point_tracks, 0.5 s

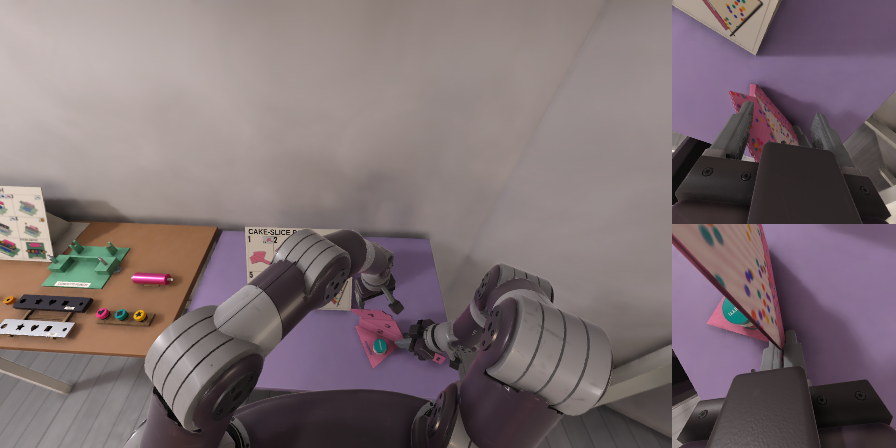R 196 353 849, -50 39 78, 46 -64 61, 6. L 109 216 813, 8 61 79, 94 -31 14, 71. Base. Camera 884, 0 -69 -73
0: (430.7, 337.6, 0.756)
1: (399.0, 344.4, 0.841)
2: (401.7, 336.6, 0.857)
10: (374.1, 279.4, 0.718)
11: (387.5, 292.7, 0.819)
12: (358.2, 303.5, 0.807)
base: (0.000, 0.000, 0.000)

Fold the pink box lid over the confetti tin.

0: (430.2, 337.9, 0.759)
1: (399.2, 343.9, 0.846)
2: (401.3, 337.9, 0.858)
10: (357.1, 306.6, 0.695)
11: (378.9, 306.5, 0.799)
12: (350.1, 320.8, 0.801)
